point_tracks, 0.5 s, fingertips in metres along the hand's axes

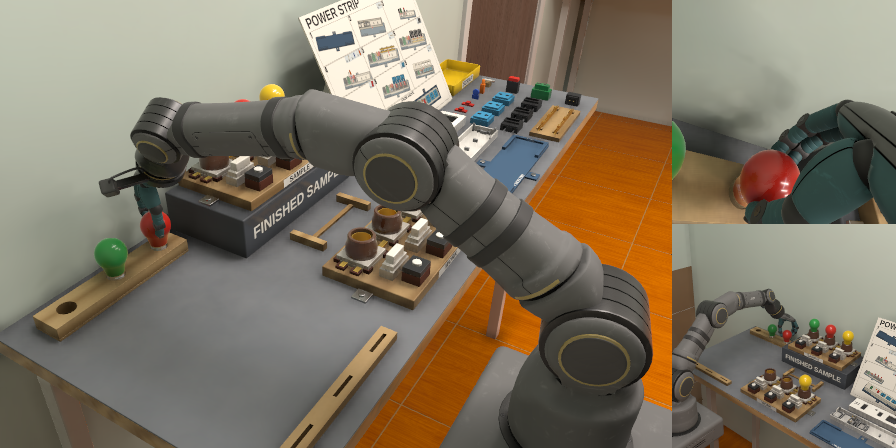R -269 -4 947, 0 84 55, -47 -48 74, 38, tips 13 14 105, 20 64 105, 5 64 105. Base. Camera 578, 0 -84 -54
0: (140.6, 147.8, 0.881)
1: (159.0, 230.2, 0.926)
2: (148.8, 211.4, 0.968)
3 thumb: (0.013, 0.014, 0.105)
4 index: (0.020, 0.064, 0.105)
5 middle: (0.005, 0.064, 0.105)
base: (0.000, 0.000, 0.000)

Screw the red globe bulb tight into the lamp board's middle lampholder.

0: (137.2, 129.2, 0.866)
1: (154.7, 211.3, 0.916)
2: (147.3, 197.9, 0.948)
3 thumb: (0.014, 0.030, 0.102)
4 index: (0.019, 0.055, 0.104)
5 middle: (0.005, 0.054, 0.103)
